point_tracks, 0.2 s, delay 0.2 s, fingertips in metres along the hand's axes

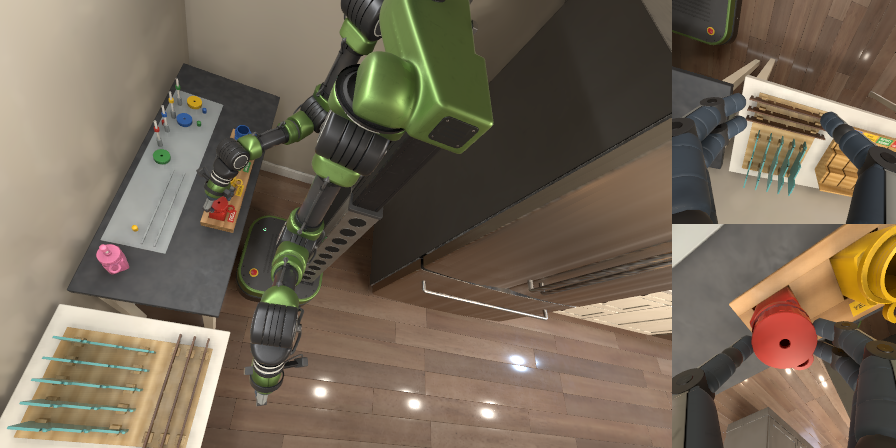R -408 -74 1114, -29 37 88, 53 -71 47, 52, tips 0 -35 145, 12 34 146, -12 34 146. L -177 336 735, -33 41 85, 8 91 -40, 70, tips 0 44 146, 12 -43 147, -12 -43 147. Base. Camera 2012, 33 -40 -85
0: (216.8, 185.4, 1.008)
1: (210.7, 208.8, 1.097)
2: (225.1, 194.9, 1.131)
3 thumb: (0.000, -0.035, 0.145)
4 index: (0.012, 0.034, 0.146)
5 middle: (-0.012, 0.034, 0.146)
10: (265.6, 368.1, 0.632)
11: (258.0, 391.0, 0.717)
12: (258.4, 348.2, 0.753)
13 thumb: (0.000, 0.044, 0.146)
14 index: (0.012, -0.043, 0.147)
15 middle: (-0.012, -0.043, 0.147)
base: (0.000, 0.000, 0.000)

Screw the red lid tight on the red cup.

0: (216.8, 185.3, 1.008)
1: (211.6, 206.7, 1.101)
2: (224.1, 196.6, 1.127)
3 thumb: (0.000, -0.023, 0.143)
4 index: (0.012, 0.025, 0.145)
5 middle: (-0.012, 0.025, 0.145)
10: (265.8, 368.0, 0.632)
11: (258.1, 391.0, 0.717)
12: (258.6, 348.1, 0.753)
